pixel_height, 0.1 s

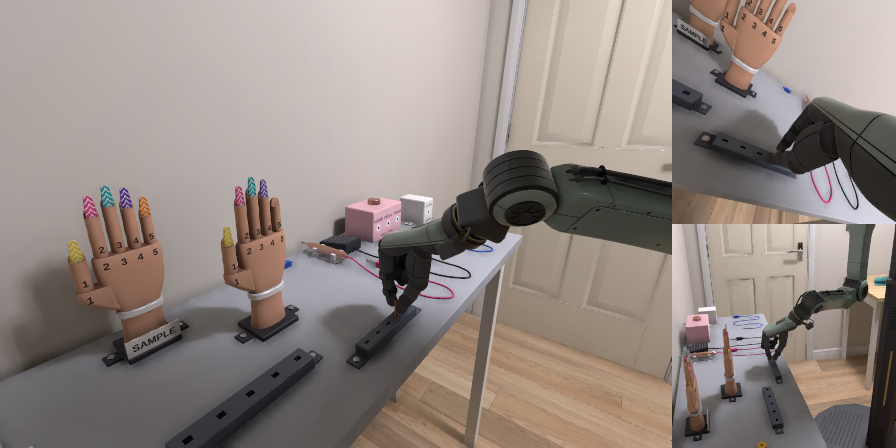R 99 300 493, -9 99 11, -61 -14 78, 0, tips 20 47 149, 22 66 151, 8 53 90, -13 49 80. Base. Camera 349, 0 32 95, 100 2 0

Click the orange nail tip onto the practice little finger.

R397296054t501512496i502490496m500500496r500500496
